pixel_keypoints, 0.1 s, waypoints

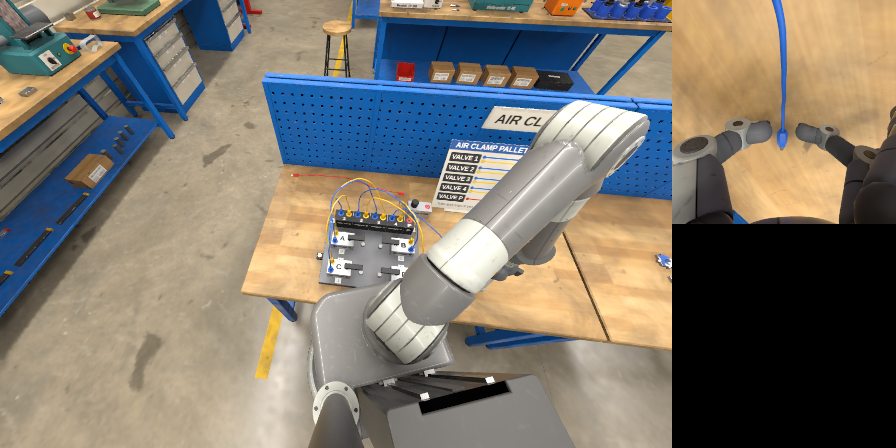R 546 194 901, 0 48 88, 56 -73 39, 26, tips 0 -26 158, 30 124 157, 0 24 160, -30 125 157. Base. Camera 890, 0 -52 -85

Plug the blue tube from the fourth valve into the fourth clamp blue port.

R657560510638580511640569506t500500500i500500500m500501500r500500500 B500500500
